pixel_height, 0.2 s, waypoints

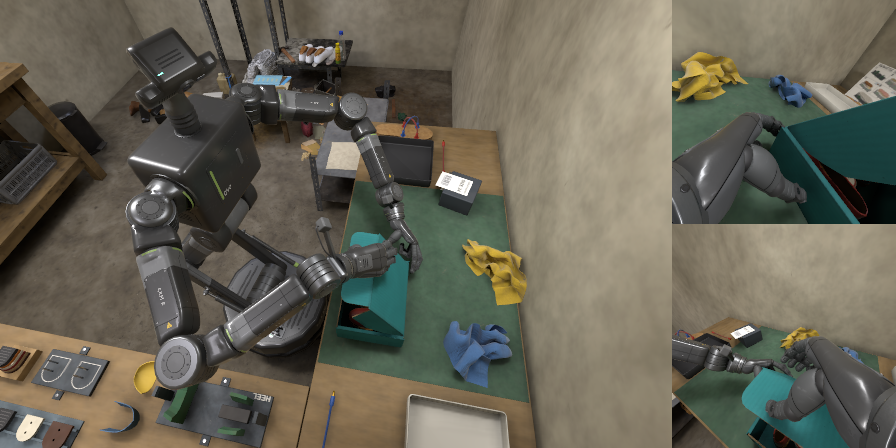R 49 728 440, 8 75 66, 99 -11 1, 62, tips 16 8 124, 21 85 125, 4 86 126, -12 86 122, -27 88 109. L 141 927 501, -40 53 -75, -88 0 47, 93, tips 15 7 124, 24 -100 125, 7 -101 125, -10 -40 66, -22 -39 60. Base. Camera 981, -4 81 58, 100 5 0

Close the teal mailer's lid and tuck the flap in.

R364250231499500493501t500500500i500500500m501500500r500500500l500499500 L394261054499500500501t501500500i500500500m500499500r500500500l500500499 B500500500
